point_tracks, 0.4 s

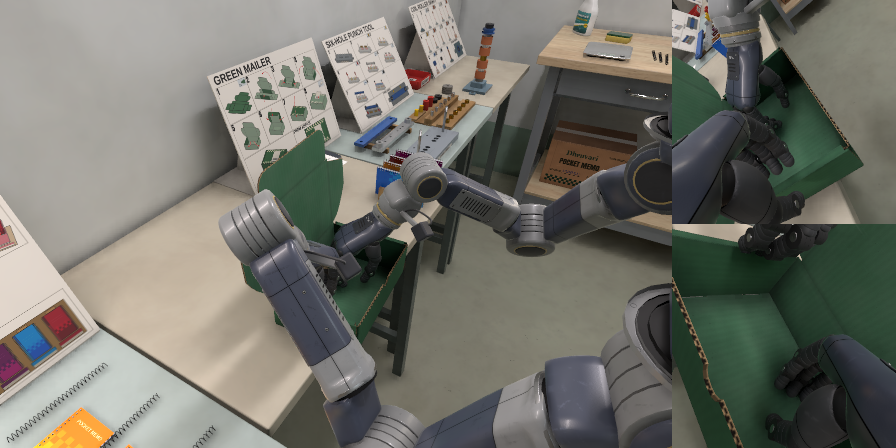R 36 105 853, -2 81 59, -99 8 -13, 25, tips 14 28 123, 21 69 125, 4 69 125, -13 70 121, -28 72 109. L -28 124 694, -2 83 56, -45 49 -75, 25, tips 15 -27 124, 21 -67 125, 4 -67 125, -12 -68 122, -27 -70 109. Base. Camera 1402, 0 -81 -59
0: (356.3, 227.5, 0.782)
1: (365.1, 276.3, 0.856)
2: (341.9, 278.5, 0.850)
3: (0.014, 0.028, 0.123)
4: (0.021, 0.069, 0.125)
5: (0.004, 0.069, 0.125)
6: (-0.013, 0.070, 0.121)
7: (-0.028, 0.072, 0.109)
10: (317.2, 240.1, 0.627)
11: (309.9, 311.1, 0.677)
12: (323.8, 293.1, 0.711)
13: (0.015, -0.027, 0.124)
14: (0.021, -0.067, 0.125)
15: (0.004, -0.067, 0.125)
16: (-0.012, -0.068, 0.122)
17: (-0.027, -0.070, 0.109)
base: (0.000, 0.000, 0.000)

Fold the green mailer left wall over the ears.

0: (356.3, 232.5, 0.787)
1: (366.2, 280.4, 0.861)
2: (341.9, 283.0, 0.855)
3: (0.015, 0.025, 0.124)
4: (0.021, 0.068, 0.125)
10: (308.2, 248.3, 0.627)
11: (302.0, 318.8, 0.677)
12: (316.3, 300.1, 0.711)
16: (-0.012, -0.067, 0.121)
